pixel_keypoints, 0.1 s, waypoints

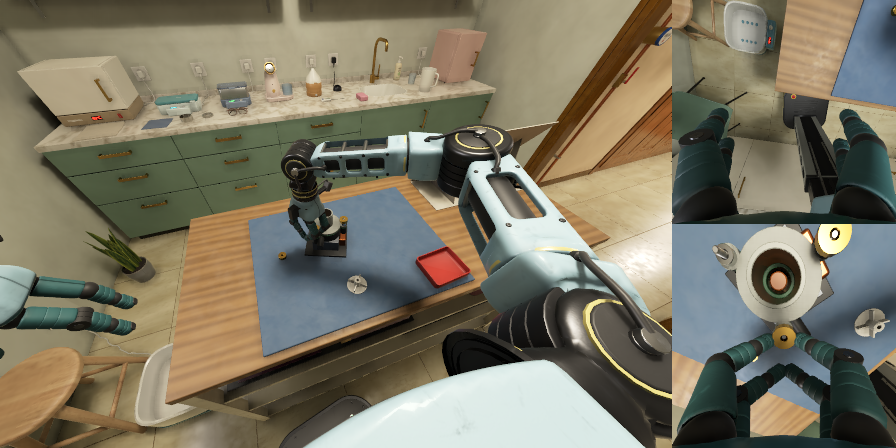R -72 23 617, 0 69 73, 78 46 -42, 17, tips 18 -16 130, 19 17 131, -19 7 127, -19 -5 127. L -329 137 265, 0 69 73, 88 -34 33, 112, tips 19 66 131, 19 -66 131, -19 -66 131, -19 66 131. Base. Head -28 47. Camera 583, 0 -69 -73

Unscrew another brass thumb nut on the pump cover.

R472461497471510489479513507t500512496i500479491m500493497r500507497 L113600505289631503148716503 B500500500 E501500
